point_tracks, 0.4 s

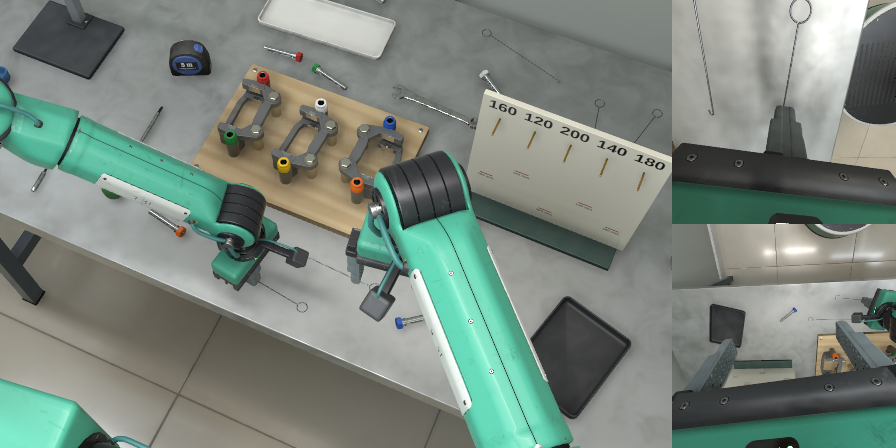R 82 70 1000, 2 46 89, -96 -25 15, 110. L -136 86 1437, 2 47 88, -55 74 -38, 0. Camera 2126, -2 -46 -89
0: (414.4, 237.5, 0.893)
1: (464.2, 299.7, 0.990)
2: (352.7, 269.9, 1.010)
10: (243.2, 242.4, 1.331)
11: (247.6, 280.5, 1.433)
12: (254.8, 271.1, 1.440)

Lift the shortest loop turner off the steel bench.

0: (414.4, 237.5, 0.894)
1: (464.2, 299.7, 0.990)
2: (352.8, 269.8, 1.010)
10: (242.7, 241.0, 1.325)
11: (241.5, 286.5, 1.421)
12: (259.6, 262.9, 1.441)
